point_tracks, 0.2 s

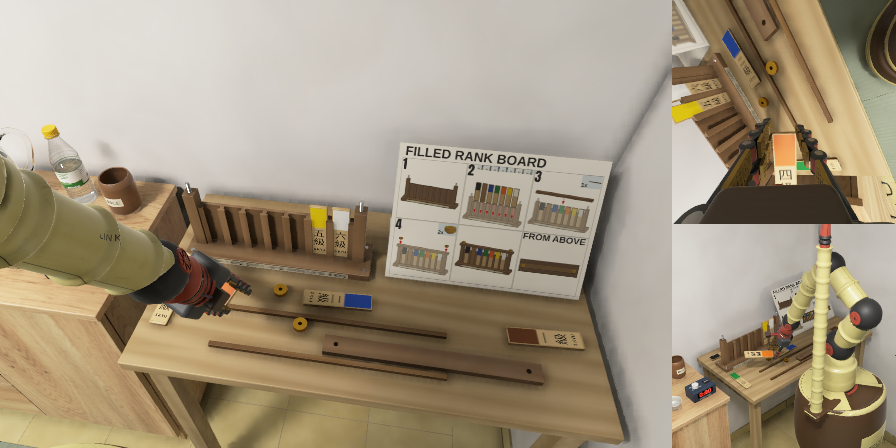R -194 134 838, 12 27 96, -55 82 -16, 37. Base. Camera 1605, 0 -70 -72
0: (203.7, 287.2, 0.723)
1: (238.4, 283.0, 0.842)
2: (220.2, 309.1, 0.833)
base: (0.000, 0.000, 0.000)

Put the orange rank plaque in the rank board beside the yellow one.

0: (204.9, 286.0, 0.712)
1: (238.0, 278.4, 0.831)
2: (226.9, 301.7, 0.825)
